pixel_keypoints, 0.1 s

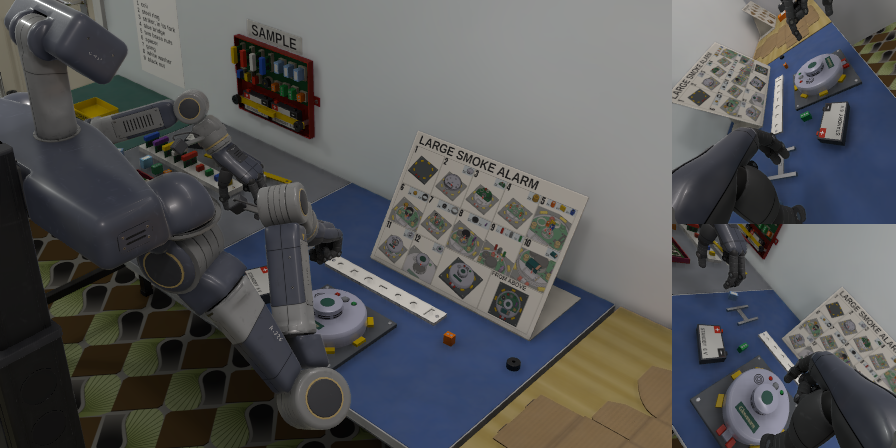R -46 83 1587, 2 84 55, 41 -50 76, 48, tips 15 4 124, 15 89 125, 6 44 74, -10 40 66, -21 39 59. L -195 -33 1864, 0 85 53, -92 -20 34, 60, tips 15 -9 124, 24 -84 126, 6 -85 126, -10 -40 66, -21 -39 59. Base. Camera 1070, -1 -85 -53

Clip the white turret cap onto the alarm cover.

done
